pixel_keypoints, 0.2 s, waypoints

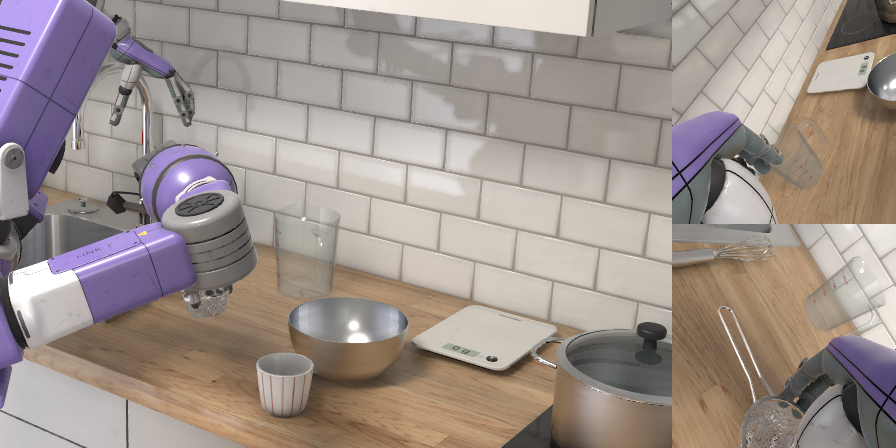R -197 103 1674, 15 98 13, 25 -17 95, 58, tips 15 9 124, 21 82 125, 4 82 125, -12 76 122. L -307 -175 1863, -4 95 30, -98 2 -18, 96, tips 15 12 123, 21 -106 124, 4 -106 125, -13 -107 122. Camera 730, 4 -95 -30

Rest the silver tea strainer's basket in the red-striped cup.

R376492478382619483398602475t501512499i500493499m500496499r500500500 L315234500281342500351342500
